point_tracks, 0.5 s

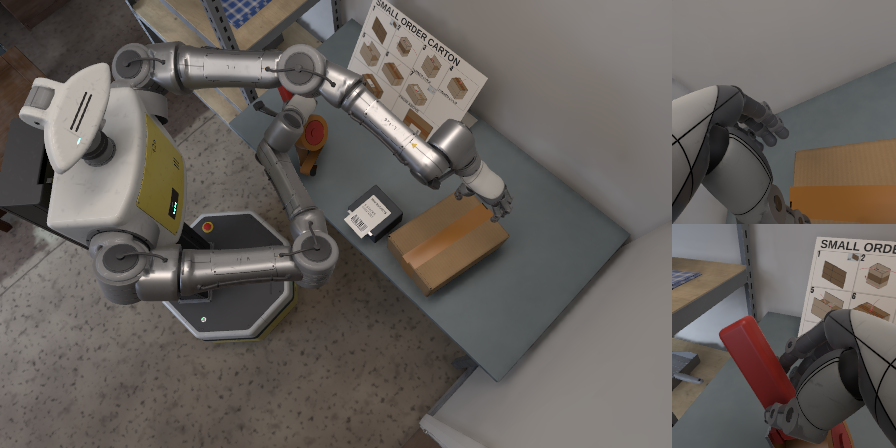R -128 -345 1383, -31 -13 94, 68 -72 12, 17, tips 15 31 134, 30 65 137, 6 63 135, -12 61 131. L 344 -42 1168, 8 34 94, -87 -45 23, 81, tips 11 -2 134, 25 -99 136, 7 -100 135, -11 -100 131. Base. Camera 1374, -7 -32 -95
0: (300.9, 98.9, 1.271)
1: (286.2, 107.9, 1.381)
2: (295.2, 99.0, 1.386)
3: (0.015, 0.031, 0.134)
4: (0.030, 0.065, 0.137)
5: (0.006, 0.063, 0.135)
6: (-0.012, 0.061, 0.131)
10: (486.8, 185.4, 1.056)
11: (456.8, 196.7, 1.180)
12: (495.4, 214.8, 1.157)
13: (0.011, -0.002, 0.134)
14: (0.025, -0.099, 0.136)
15: (0.007, -0.100, 0.135)
16: (-0.011, -0.100, 0.131)
base: (0.000, 0.000, 0.000)

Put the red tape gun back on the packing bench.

0: (282.8, 93.7, 1.320)
1: (279.7, 112.0, 1.436)
2: (284.1, 106.5, 1.440)
3: (0.023, 0.064, 0.121)
4: (0.021, 0.040, 0.125)
5: (0.005, 0.058, 0.134)
6: (-0.011, 0.054, 0.128)
10: (486.9, 185.6, 1.056)
11: (456.9, 196.8, 1.180)
12: (495.4, 214.9, 1.157)
15: (0.007, -0.101, 0.135)
